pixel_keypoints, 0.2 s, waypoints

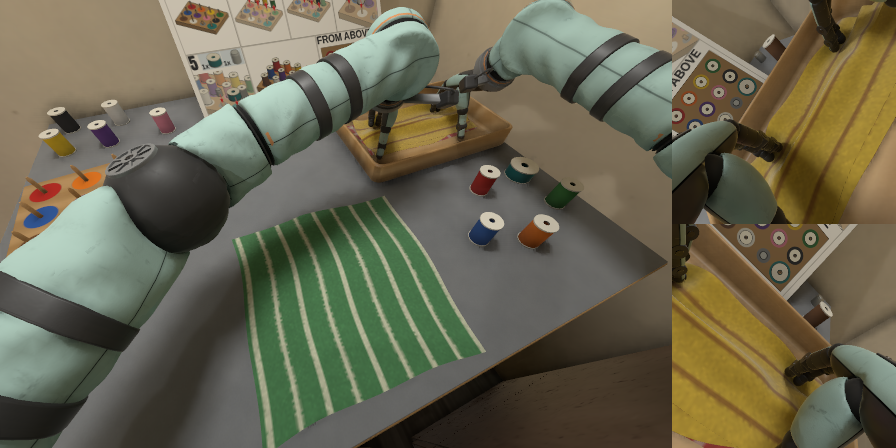R 229 -214 533, 1 60 80, -24 -78 58, 81, tips 8 -11 103, 18 90 103, 3 92 105. L 84 -168 499, 0 60 80, 3 80 -60, 81, tips 7 11 102, 18 -92 103, 3 -92 104. Base. Head 0 28. Camera 315, 0 -60 -80

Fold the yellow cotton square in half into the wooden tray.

R633241490622361490598321492t500500500i500501500m500501500 L552263488545389487539344490t500500500i500501501m500500500 B500500500
